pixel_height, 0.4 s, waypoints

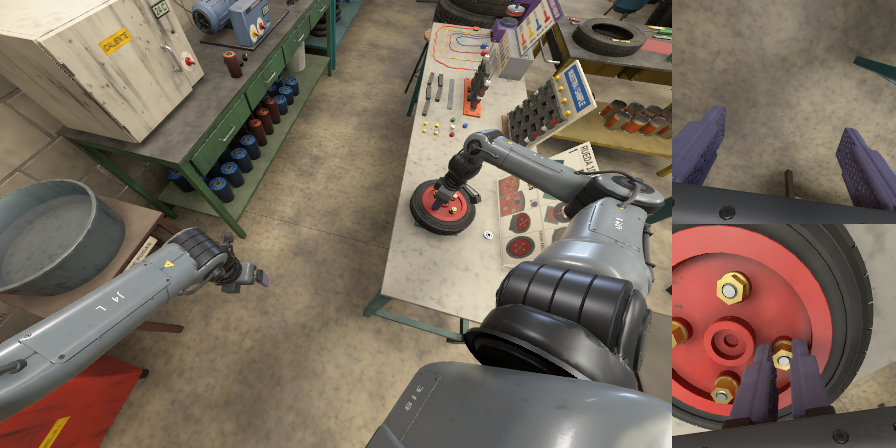R 390 722 474, 0 100 0, -65 0 -76, 16. L -257 658 160, 3 100 3, 100 -3 2, 94. Base. Camera 818, 0 88 47, 100 0 0

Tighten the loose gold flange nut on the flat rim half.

R437203096500608501484 L247281160 B500500500
